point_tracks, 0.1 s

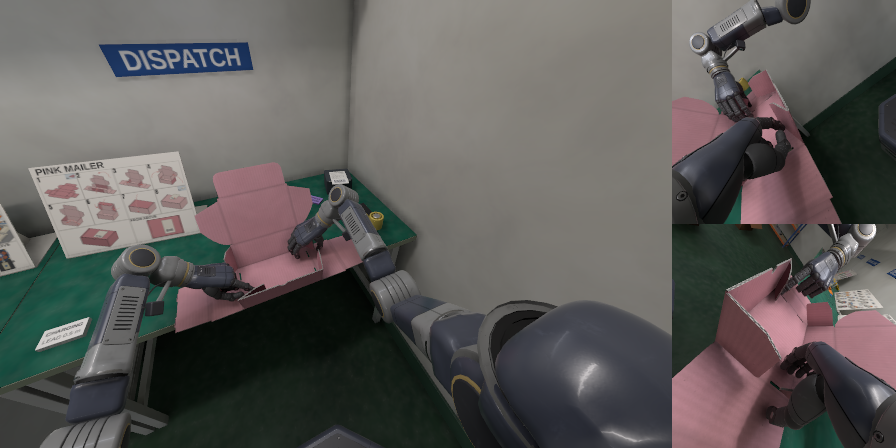R -96 93 766, -11 62 78, -91 26 -33, 59, tips 15 10 124, 21 83 125, 4 83 125, -12 84 122, -28 86 109. L -290 207 628, 10 73 68, -91 33 -23, 0, tips 33 -78 95, 29 -110 121, 5 -40 64, -10 -37 59, -22 -38 55. Base. Camera 1388, 0 -76 -65
0: (307.1, 229.4, 0.672)
1: (317.5, 247.0, 0.779)
2: (295.7, 253.8, 0.753)
3: (0.015, 0.010, 0.124)
4: (0.021, 0.083, 0.125)
5: (0.004, 0.083, 0.125)
6: (-0.012, 0.084, 0.122)
7: (-0.028, 0.086, 0.109)
10: (211.2, 272.2, 0.546)
11: (227.8, 298.5, 0.625)
12: (235.1, 295.5, 0.630)
13: (0.033, -0.078, 0.095)
14: (0.029, -0.110, 0.121)
15: (0.005, -0.040, 0.064)
16: (-0.010, -0.037, 0.059)
17: (-0.022, -0.038, 0.055)
base: (0.000, 0.000, 0.000)

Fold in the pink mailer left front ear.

0: (306.8, 232.8, 0.680)
1: (318.5, 249.4, 0.787)
2: (295.5, 257.1, 0.760)
3: (0.015, 0.008, 0.124)
4: (0.022, 0.090, 0.125)
5: (0.004, 0.084, 0.125)
7: (-0.028, 0.086, 0.110)
10: (210.5, 272.4, 0.548)
11: (227.1, 298.6, 0.627)
12: (234.4, 295.6, 0.632)
13: (0.033, -0.079, 0.095)
14: (0.029, -0.111, 0.121)
15: (0.006, -0.040, 0.064)
base: (0.000, 0.000, 0.001)
